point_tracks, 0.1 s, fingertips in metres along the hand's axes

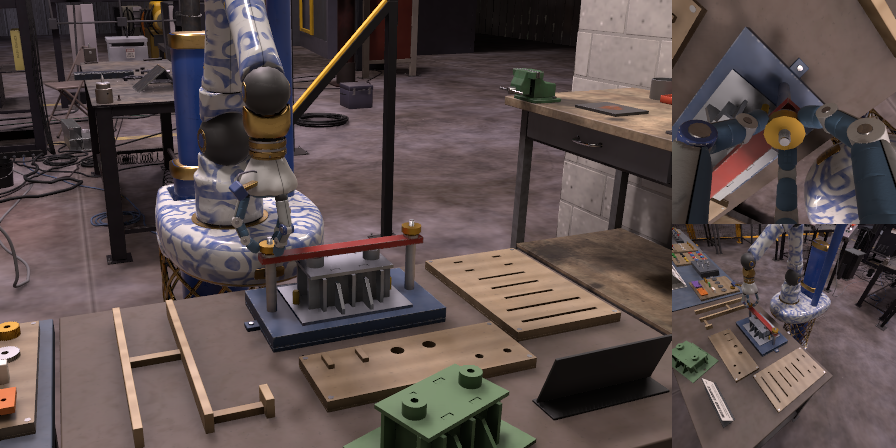R -108 32 1180, 0 94 33, -57 -27 78, 31, tips 0 -24 146, 23 9 146, -17 14 146. Base. Camera 1388, 0 -94 -33
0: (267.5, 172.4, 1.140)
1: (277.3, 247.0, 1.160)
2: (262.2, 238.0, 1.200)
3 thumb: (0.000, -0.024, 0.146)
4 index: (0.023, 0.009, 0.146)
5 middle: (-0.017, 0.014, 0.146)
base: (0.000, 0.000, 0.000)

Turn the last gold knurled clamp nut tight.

0: (266.8, 170.9, 1.139)
1: (276.7, 245.7, 1.158)
2: (261.5, 236.5, 1.199)
5 middle: (-0.018, 0.014, 0.146)
